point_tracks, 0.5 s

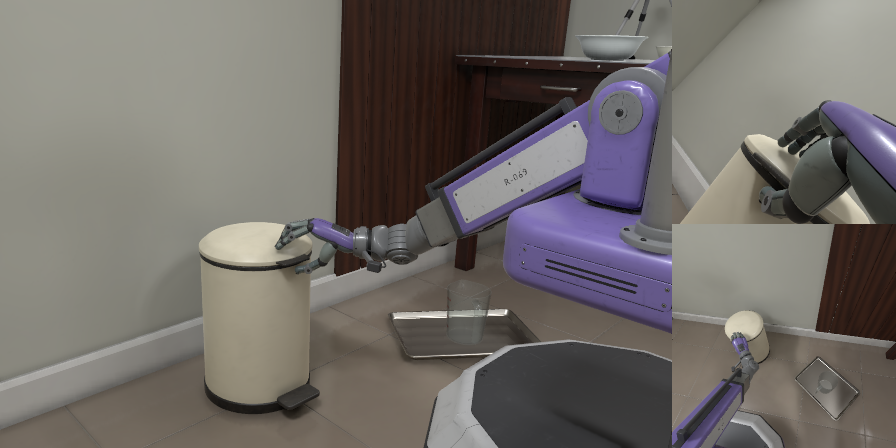R -93 66 1237, -80 54 26, -59 -79 -17, 50, tips 15 15 122, 21 80 123, 4 80 123, -12 80 119, -27 82 106. Camera 787, 3 -96 -29
0: (336.4, 223.6, 1.206)
1: (300.1, 268.3, 1.243)
2: (279.8, 241.9, 1.231)
3: (0.015, 0.015, 0.122)
4: (0.021, 0.080, 0.123)
5: (0.004, 0.080, 0.123)
6: (-0.012, 0.080, 0.119)
7: (-0.027, 0.082, 0.106)

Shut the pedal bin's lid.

0: (350.1, 225.9, 1.192)
1: (312.9, 271.0, 1.228)
2: (292.5, 244.3, 1.216)
3: (0.015, 0.016, 0.122)
7: (-0.027, 0.081, 0.106)
